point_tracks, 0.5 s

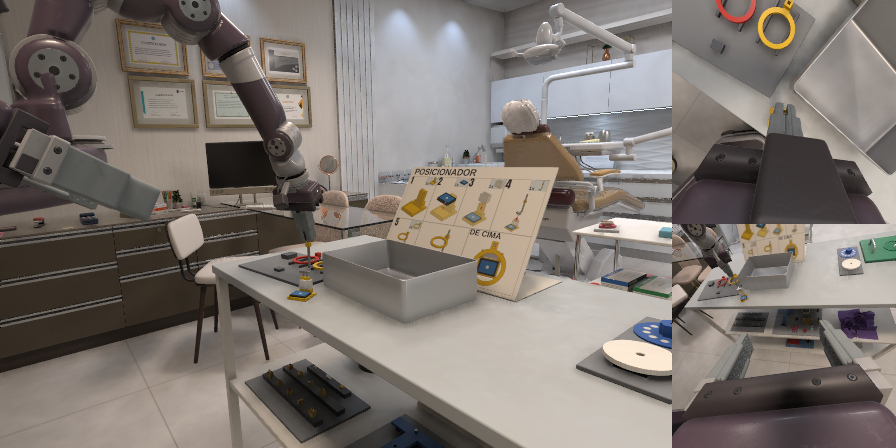R -197 -25 359, 56 35 75, 77 11 -63, 94. L -64 22 940, 19 85 49, 90 5 -43, 4. Base. Camera 320, -4 -98 -17
0: (-68.3, 120.3, 0.269)
1: (84.4, 190.0, 0.395)
2: (140.8, 199.1, 0.324)
10: (294.2, 185.6, 0.881)
11: (311.6, 232.8, 0.935)
12: (302.4, 232.3, 0.945)
base: (0.000, 0.000, 0.000)

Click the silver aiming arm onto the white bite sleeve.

0: (-68.1, 120.5, 0.269)
1: (84.6, 190.1, 0.395)
2: (141.0, 199.1, 0.324)
10: (294.1, 187.8, 0.882)
11: (310.8, 234.8, 0.936)
12: (303.1, 234.3, 0.945)
